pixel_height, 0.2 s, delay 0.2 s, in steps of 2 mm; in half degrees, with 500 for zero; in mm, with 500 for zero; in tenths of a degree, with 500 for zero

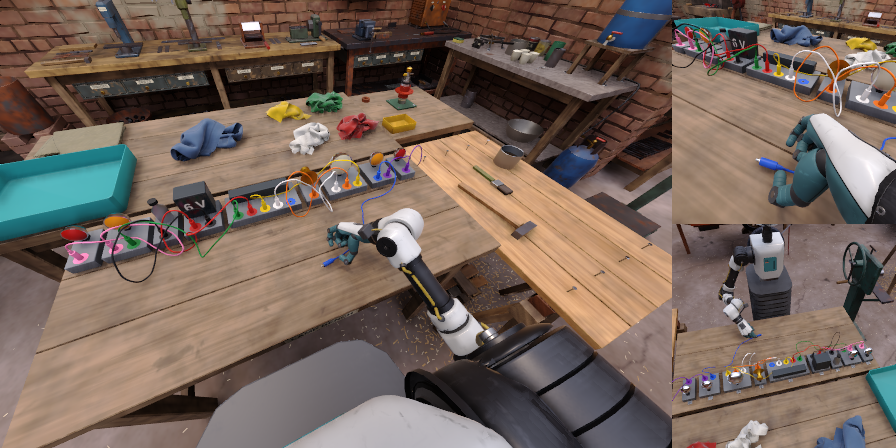R 11 551 341, -44 85 -28, -54 0 84, 23, tips 16 20 106, 16 73 108, 6 43 75, -10 41 66, -22 39 60. Base. Camera 1390, 2 77 63, 100 -3 0

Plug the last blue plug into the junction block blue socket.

R328262402501501498494t501503500i500494500m500500500l500500500 B500500500
